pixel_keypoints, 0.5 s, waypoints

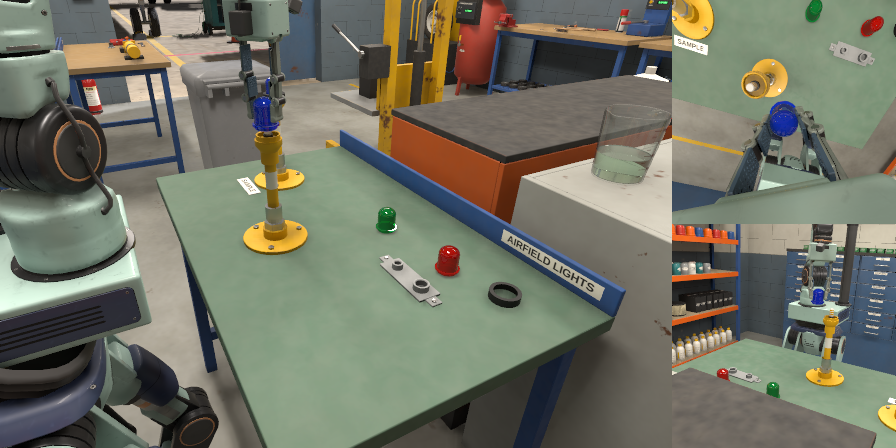R -132 -215 810, 1 87 50, 86 25 -44, 40. Base. Camera 1335, 0 -87 -49

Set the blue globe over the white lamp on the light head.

R422195566417292558438297565 B500500500
